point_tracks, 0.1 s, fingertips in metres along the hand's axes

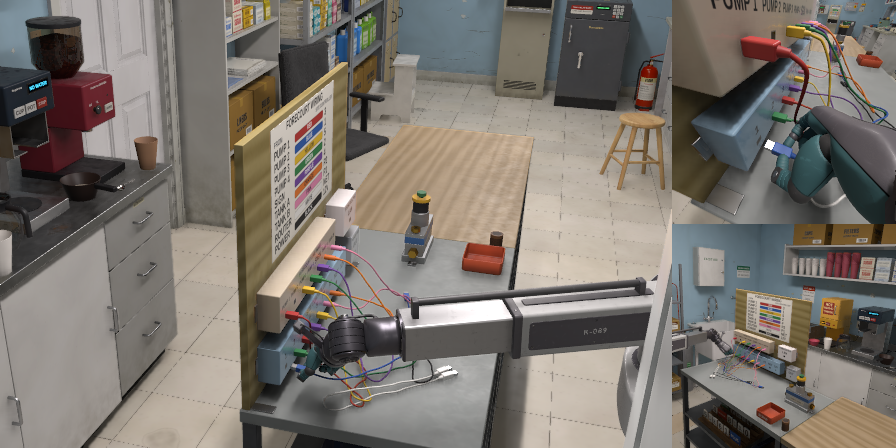R -71 318 1699, -55 72 42, 28 -32 91, 0, tips 17 36 104, 19 58 104, 7 33 70, -8 29 63, -17 31 56. Base. Camera 1028, 2 -92 -40
0: (332.7, 335.6, 1.648)
1: (300.2, 375.4, 1.690)
2: (303.2, 370.7, 1.708)
3 thumb: (0.017, 0.036, 0.104)
4 index: (0.019, 0.058, 0.104)
5 middle: (0.007, 0.033, 0.070)
6 ring: (-0.008, 0.029, 0.063)
7 little: (-0.017, 0.031, 0.056)
base: (0.000, 0.000, 0.000)

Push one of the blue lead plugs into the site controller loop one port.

0: (332.3, 336.9, 1.653)
1: (299.9, 376.7, 1.694)
2: (302.9, 372.0, 1.713)
3 thumb: (0.019, 0.049, 0.096)
4 index: (0.022, 0.045, 0.096)
5 middle: (0.007, 0.033, 0.069)
6 ring: (-0.008, 0.029, 0.062)
7 little: (-0.017, 0.031, 0.057)
